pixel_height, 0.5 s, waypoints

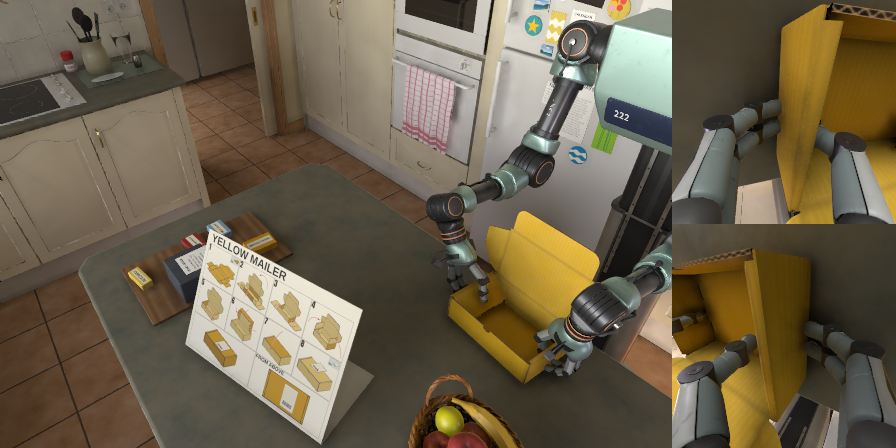R 303 903 820, 30 84 -46, -46 55 70, 47, tips 0 -36 146, 12 28 147, -12 29 147. L 429 919 632, -9 98 20, -53 -22 82, 4, tips 0 12 144, 12 -9 143, -12 -9 144. Base. Camera 942, -3 63 78, 100 4 0

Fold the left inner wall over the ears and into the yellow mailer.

R471295032525500516490t500502500i500491500m500490500 L548361017500500500496t500482492i500512495m500513494 B500500500
